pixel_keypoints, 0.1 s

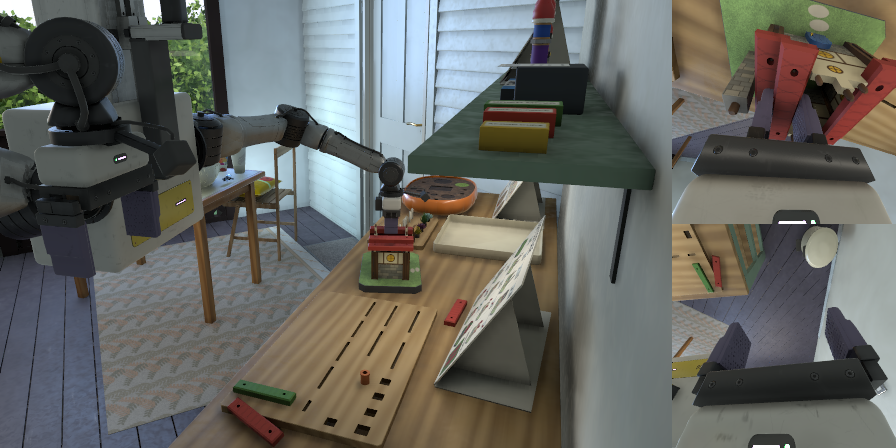R -225 18 524, 2 94 34, -27 33 -91, 94. L 166 10 1582, 2 94 34, -10 34 -94, 27. Base. Camera 690, -2 -94 -34

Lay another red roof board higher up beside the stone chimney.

L554447500554509496554499504 B500500500
